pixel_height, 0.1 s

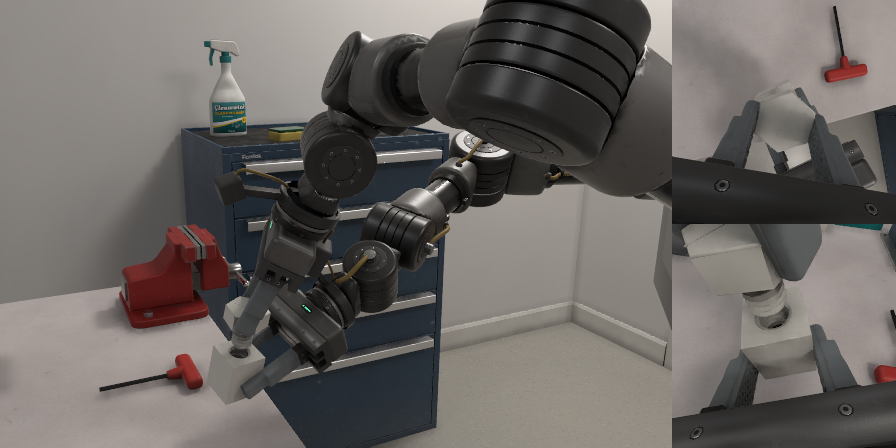R -113 365 683, -76 39 -51, -63 -27 73, 43. L -97 278 664, -47 87 14, -2 -17 99, 43. Camera 435, 0 26 97, 100 0 0

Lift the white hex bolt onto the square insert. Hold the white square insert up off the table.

R239371070500500500490 L249310156500500500496
